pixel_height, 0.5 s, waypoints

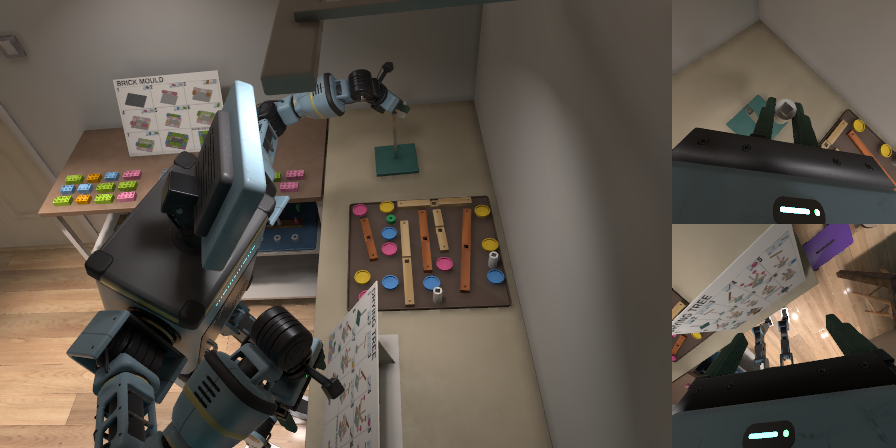R -164 871 367, 0 100 0, -40 0 -92, 110. L 87 1001 1345, 59 71 38, 54 1 -84, 24. Base. Camera 1274, -9 75 66, 99 12 0

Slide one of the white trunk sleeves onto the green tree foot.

R305393403 L393100266501491500491
